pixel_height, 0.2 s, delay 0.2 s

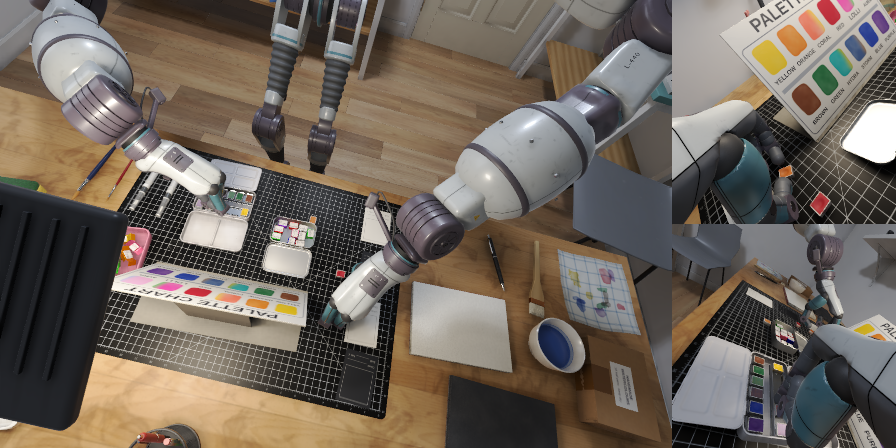R -151 631 359, 18 98 -9, 89 -20 -42, 0, tips 30 54 100, 26 59 153, 8 54 93. L 117 647 167, -11 99 3, 58 4 81, 9, tips 24 -37 133, 26 -79 135, 9 -54 93. Base. Camera 654, 15 87 47, 99 -17 0

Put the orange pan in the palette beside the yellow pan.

R215205022t499501500i500502500m500500501 L338302007500500500491t500495500i501508500m500500499 B500500500
